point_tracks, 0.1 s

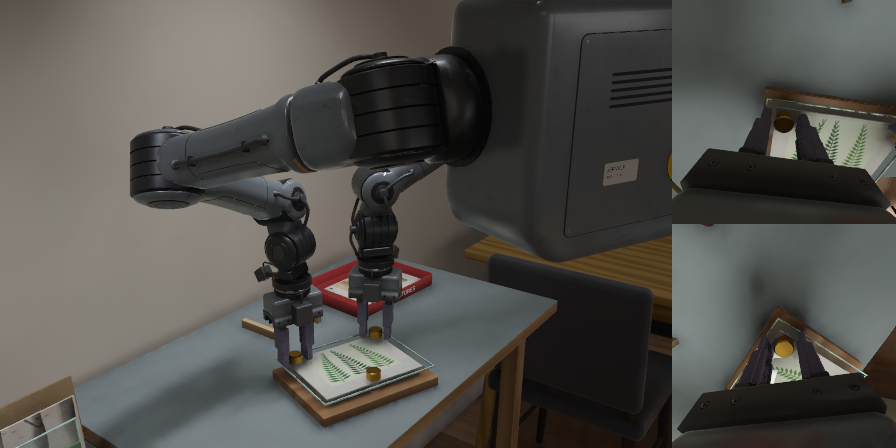R 76 204 1356, 2 95 32, 97 6 -23, 36. L -74 235 1268, 2 95 32, 87 -18 47, 36. Base. Camera 682, -1 -95 -32
0: (374.5, 271.0, 1.318)
1: (360.3, 327.4, 1.362)
2: (388.9, 330.1, 1.349)
10: (291.4, 292.4, 1.230)
11: (307.8, 349.2, 1.281)
12: (280.1, 357.4, 1.255)
base: (0.000, 0.000, 0.000)

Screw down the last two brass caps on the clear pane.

0: (374.4, 271.0, 1.317)
1: (360.5, 330.5, 1.349)
2: (388.3, 326.9, 1.361)
10: (291.3, 292.5, 1.230)
11: (302.8, 347.0, 1.291)
12: (284.5, 360.1, 1.246)
